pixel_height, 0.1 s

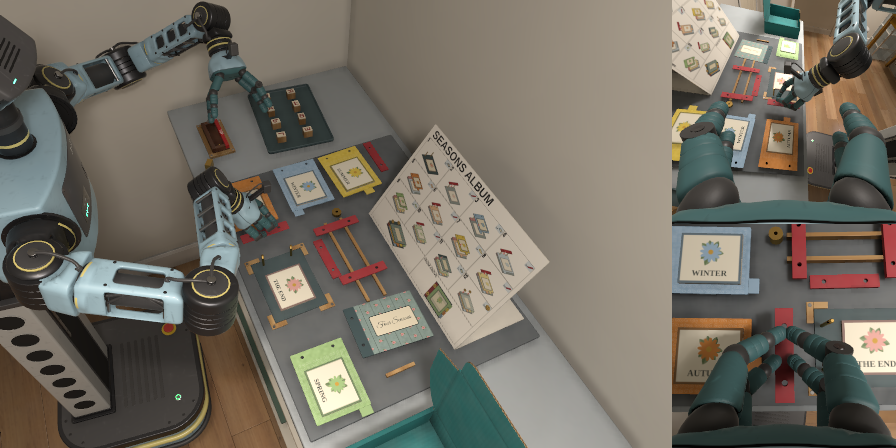R -128 1052 804, 47 86 22, 42 0 -91, 0, tips 19 -4 131, 19 9 131, -19 11 132, -19 -11 132. L -189 842 976, 32 57 -76, -87 -14 -47, 112, tips 19 66 131, 19 -66 131, -19 -66 131, -19 66 131. Base. Camera 1132, 3 79 61, 100 -4 0

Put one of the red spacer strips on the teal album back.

R263232086500501501500t500503499i500496498m500492497r500508497 L239109290500500500500
